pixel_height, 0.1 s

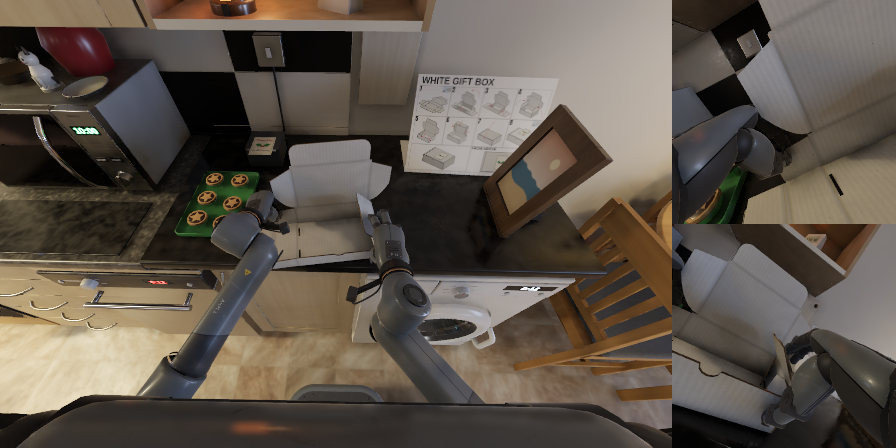R 96 513 354, -7 77 63, 7 -62 78, 83, tips 16 -3 123, 28 96 125, 6 97 125, -13 40 65. L -160 535 452, 20 91 37, 16 34 -93, 0, tips 16 -43 121, 24 -57 126, 6 -56 125, -14 -43 56. Base. Head 1 52. Camera 590, 0 79 61, 100 0 0

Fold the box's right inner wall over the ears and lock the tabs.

R371234075491484496493t501507501i500497501m500498500r500500501 L279213050499500501500t505473486i498522490m500515492r500500500 B500500500
